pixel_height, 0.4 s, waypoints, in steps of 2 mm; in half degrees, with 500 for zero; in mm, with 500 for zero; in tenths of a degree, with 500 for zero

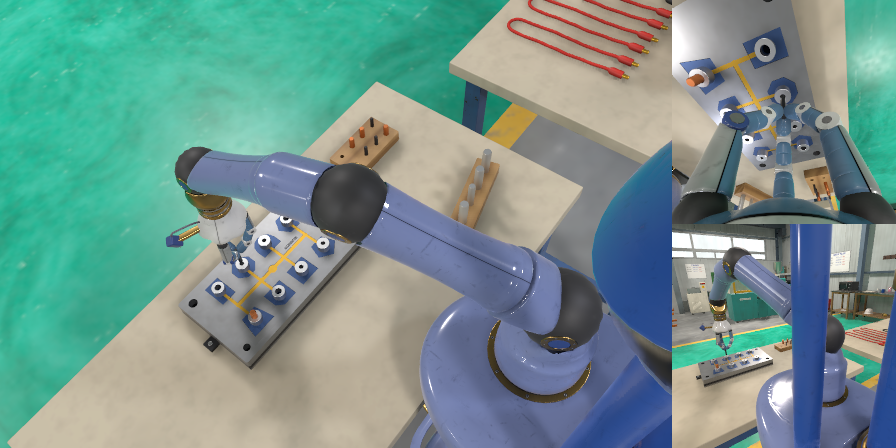R -296 1009 606, -1 100 1, -1 -1 100, 2, tips 0 -9 146, 8 4 147, -8 4 147. Base. Camera 1965, -9 84 54, 99 10 0

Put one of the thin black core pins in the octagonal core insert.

R236251473500500500498t500512493i484491489m517491489
